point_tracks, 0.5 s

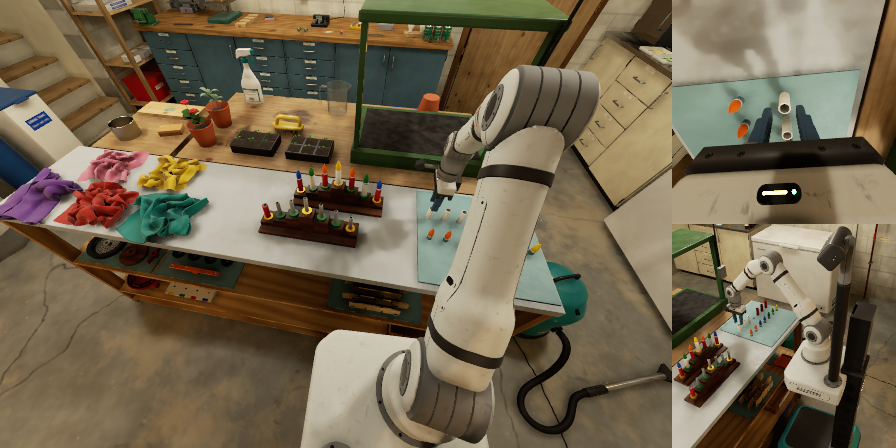R 334 -70 845, 0 62 78, 19 -77 61, 34. Base. Camera 707, 0 -62 -79
0: (446.1, 175.0, 0.751)
1: (434.0, 208.2, 0.828)
2: (433.2, 196.7, 0.861)
base: (0.000, 0.000, 0.000)

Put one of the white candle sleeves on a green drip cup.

0: (443.2, 181.3, 0.771)
1: (431.7, 213.1, 0.849)
2: (431.0, 201.7, 0.882)
